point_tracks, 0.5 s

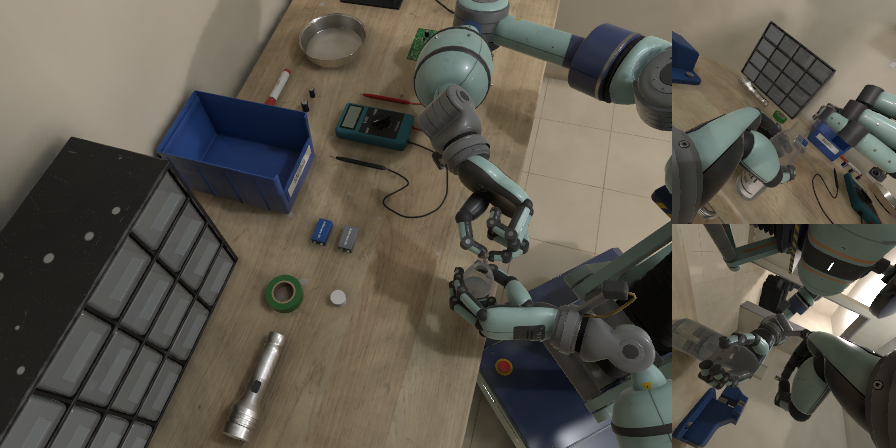R 199 50 637, -30 92 -23, 93 24 -26, 0, tips 18 37 106, 19 52 108, 7 44 65, -10 42 58. L 201 75 729, -37 -58 72, 90 -42 12, 18, tips 16 -29 124, 24 -61 124, 7 -63 124, -10 -43 56. Camera 771, -12 -48 -87
0: (506.5, 178.6, 0.665)
1: (479.0, 259.1, 0.639)
2: (494.5, 263.0, 0.634)
3: (0.018, 0.037, 0.106)
4: (0.019, 0.052, 0.108)
5: (0.007, 0.044, 0.065)
6: (-0.010, 0.042, 0.058)
10: (520.1, 332.3, 0.642)
11: (479.7, 267.3, 0.731)
12: (457.8, 278.2, 0.726)
13: (0.016, -0.029, 0.124)
14: (0.024, -0.061, 0.124)
15: (0.007, -0.063, 0.124)
16: (-0.010, -0.043, 0.056)

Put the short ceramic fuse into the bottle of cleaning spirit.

0: (505.9, 182.3, 0.666)
1: (478.4, 262.8, 0.640)
2: (493.9, 266.7, 0.635)
3: (0.018, 0.040, 0.104)
4: (0.020, 0.048, 0.105)
6: (-0.010, 0.041, 0.058)
10: (518.7, 333.0, 0.645)
11: (474.7, 270.0, 0.733)
12: (461.3, 276.6, 0.731)
13: (0.015, -0.048, 0.119)
14: (0.023, -0.055, 0.123)
15: (0.006, -0.050, 0.117)
16: (-0.010, -0.042, 0.056)
